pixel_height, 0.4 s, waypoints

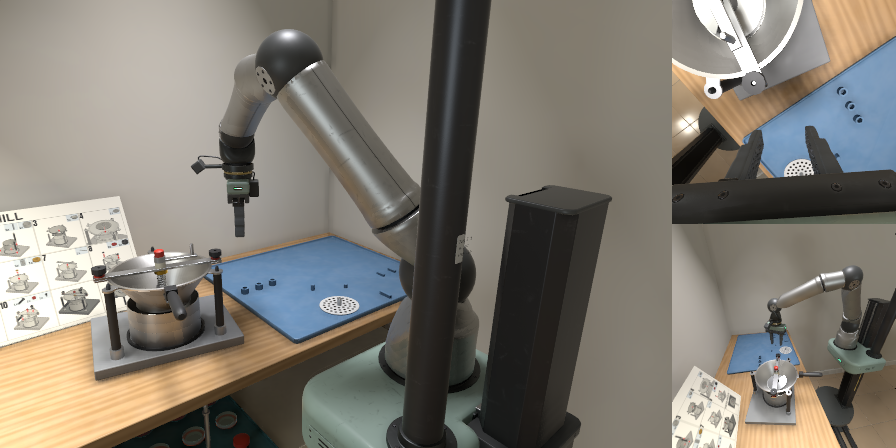R -216 324 1010, -1 100 0, -18 0 98, 46. Base. Camera 567, 1 29 96, 100 -2 0

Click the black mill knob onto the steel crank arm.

R295233205500513499500 B500500500
